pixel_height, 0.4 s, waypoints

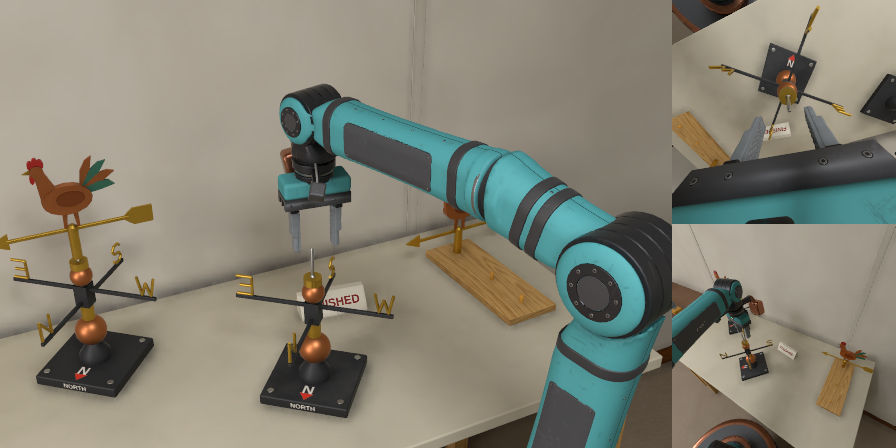R -40 696 1207, 0 100 0, -95 0 -31, 56. Camera 992, 0 48 88, 100 1 0

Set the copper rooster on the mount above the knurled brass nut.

R353193329499447500500
